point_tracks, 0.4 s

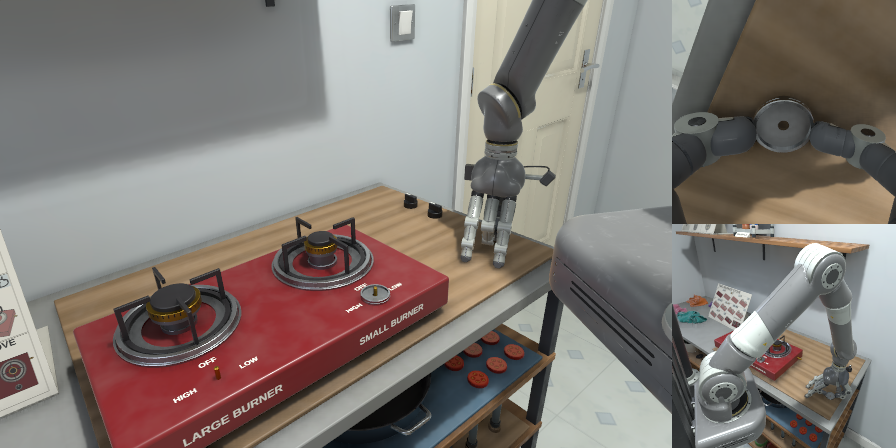R 329 26 946, 4 91 40, -45 38 -81, 36, tips 0 -31 157, 30 111 168, 0 28 159, -30 110 168. Base. Camera 1289, -6 -90 -43
0: (496.4, 181.4, 0.897)
1: (492.9, 230.3, 0.968)
2: (488.5, 240.9, 0.923)
3: (0.000, -0.031, 0.157)
4: (0.030, 0.111, 0.168)
5: (0.000, 0.028, 0.159)
6: (-0.030, 0.110, 0.168)
base: (0.000, 0.000, 0.000)

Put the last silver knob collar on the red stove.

0: (497.3, 162.7, 0.877)
1: (493.2, 214.9, 0.942)
2: (489.8, 222.5, 0.909)
3: (0.000, -0.028, 0.156)
4: (0.030, 0.105, 0.171)
5: (0.000, 0.022, 0.158)
6: (-0.030, 0.104, 0.171)
